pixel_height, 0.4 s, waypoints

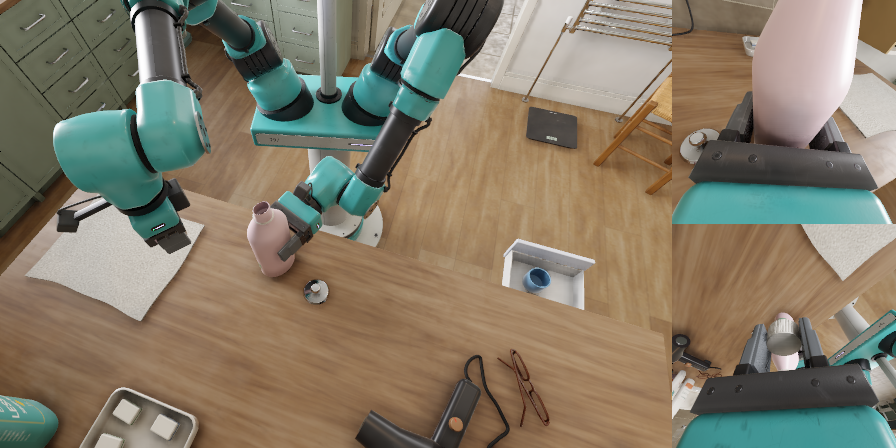R -264 498 286, 0 100 1, -53 -1 85, 36. L -131 639 342, -64 11 -76, -77 -1 64, 62. Camera 913, 0 86 52, 100 0 0

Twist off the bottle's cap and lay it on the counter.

R161263336499508500464 L271242274500500500490
